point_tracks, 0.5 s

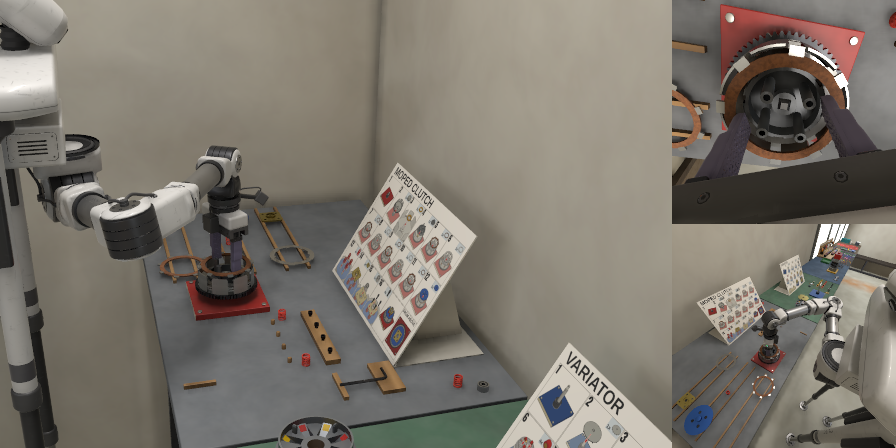R -239 78 1823, -2 92 39, 63 31 -71, 68. Base. Camera 903, 3 -92 -40
0: (223.5, 207.5, 1.776)
1: (214.5, 251.9, 1.854)
2: (236.3, 265.8, 1.792)
base: (0.000, 0.000, 0.000)

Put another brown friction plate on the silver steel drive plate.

0: (223.6, 210.6, 1.779)
1: (214.3, 254.6, 1.858)
2: (236.7, 269.0, 1.794)
